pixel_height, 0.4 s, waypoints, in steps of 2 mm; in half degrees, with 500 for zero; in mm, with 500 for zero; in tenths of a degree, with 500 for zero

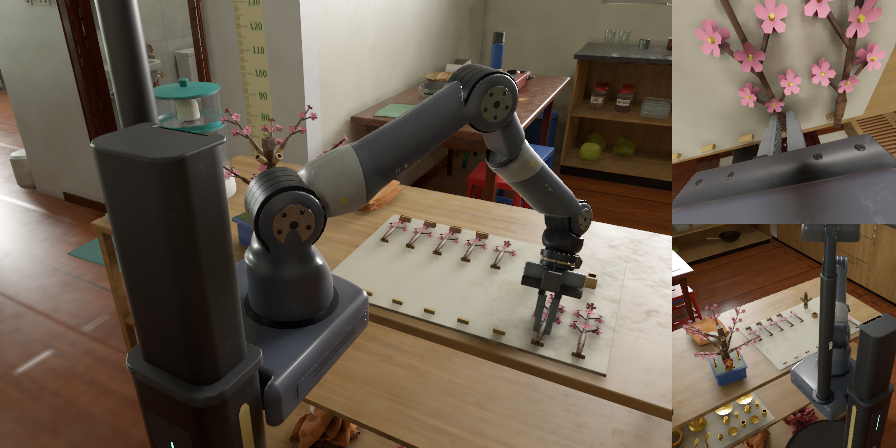R 391 662 852, -22 90 -38, 86 0 -50, 10. Base. Camera 1449, -1 44 90, 100 3 0

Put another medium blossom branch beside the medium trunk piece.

R536308412501496499490 B500500500
